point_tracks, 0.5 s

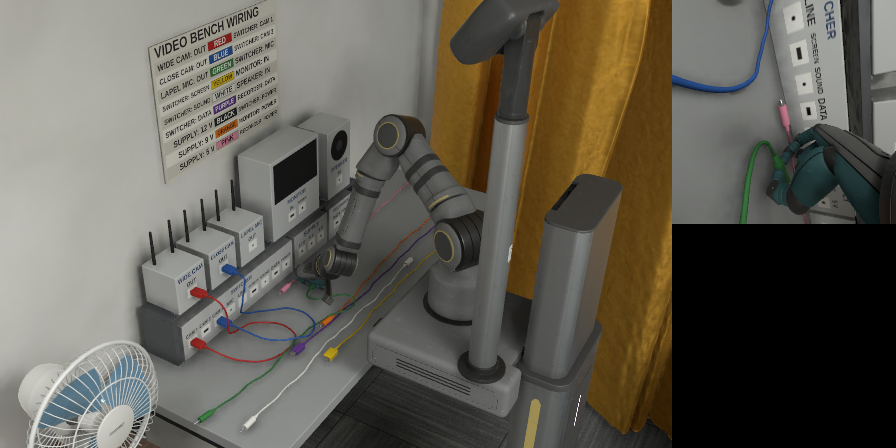R -55 151 2005, 18 48 86, -89 -30 35, 2, tips 15 28 91, 17 48 92, 5 37 53. Base. Camera 1174, 0 -85 -52
0: (302.2, 262.9, 1.902)
1: (316.5, 285.4, 2.001)
2: (308.7, 282.6, 2.009)
3: (0.015, 0.028, 0.091)
4: (0.017, 0.048, 0.092)
5: (0.005, 0.037, 0.053)
base: (0.000, 0.000, 0.000)

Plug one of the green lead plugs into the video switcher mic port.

0: (302.1, 259.4, 1.896)
1: (316.0, 282.0, 1.996)
2: (308.9, 279.4, 2.003)
3: (0.016, 0.041, 0.084)
4: (0.018, 0.036, 0.084)
